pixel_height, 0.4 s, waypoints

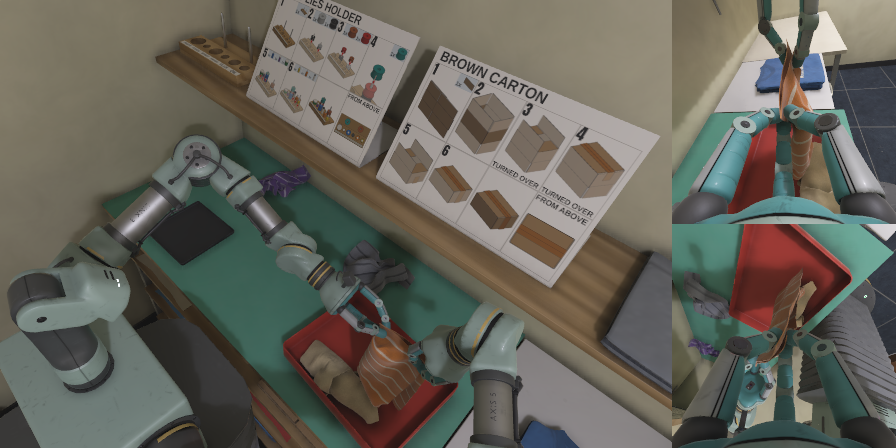R 213 762 387, -19 94 29, -74 5 -67, 0, tips 0 -10 148, 5 5 148, -5 5 147. L 142 779 468, 77 31 -55, -46 -33 -83, 0, tips 0 8 148, 3 -7 147, -7 -5 148. Base. Camera 1043, 4 71 70, 100 -6 0

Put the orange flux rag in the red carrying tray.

R427361265500500500540t500530479i467479468m532480469 L386327249500500500541t500470479i469523468m535520468 B500500500
